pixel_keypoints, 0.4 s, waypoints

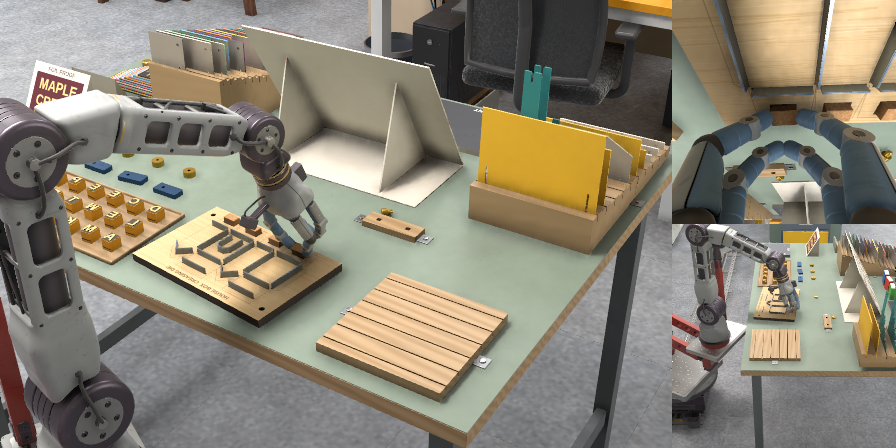R -53 24 1634, 30 65 70, -74 -31 60, 21, tips 18 -18 146, 18 19 146, -18 5 146, -18 -6 145. Base. Camera 1758, -3 -85 -53

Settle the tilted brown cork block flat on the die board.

R442431491472507494460499489t500509497i500488496m500489494r500511494 B500500500
